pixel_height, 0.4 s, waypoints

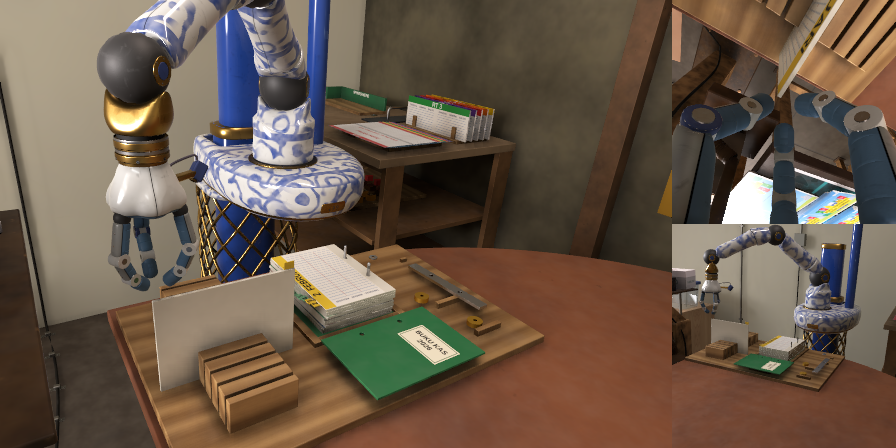R -213 321 562, 1 100 -1, 54 -1 -84, 20, tips 0 -18 147, 16 9 147, -16 9 146. Base. Camera 524, 2 39 92, 100 -6 0

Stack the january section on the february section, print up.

R163296167500500500493t500505500i496498500m503499501 B500500500
